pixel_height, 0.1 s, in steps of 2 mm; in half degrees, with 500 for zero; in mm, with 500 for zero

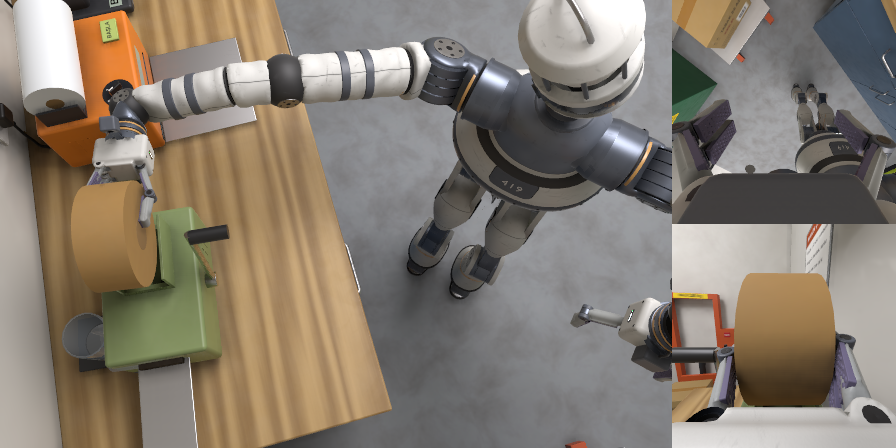R -329 809 271, 11 -27 -96, -99 -1 -11, 70. L 411 846 92, 0 100 0, -87 0 50, 120. Camera 1990, 0 95 31, 100 0 0

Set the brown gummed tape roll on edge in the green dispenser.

R118219588504499500490 L617342572500500500500
